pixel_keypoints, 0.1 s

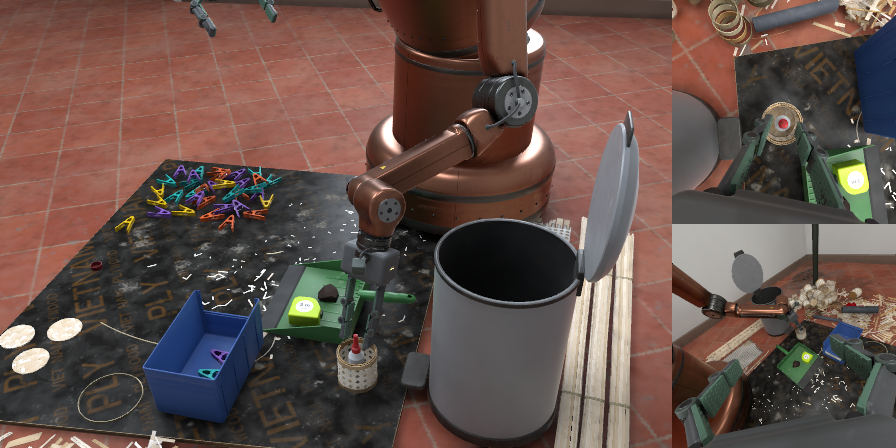R -197 -429 1471, 50 81 -29, -82 34 -47, 138. L 43 212 1334, -15 94 31, -81 -29 50, 41. Camera 1055, -4 -83 -56

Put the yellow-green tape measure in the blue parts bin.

R384148500 L522535507498611506530629503
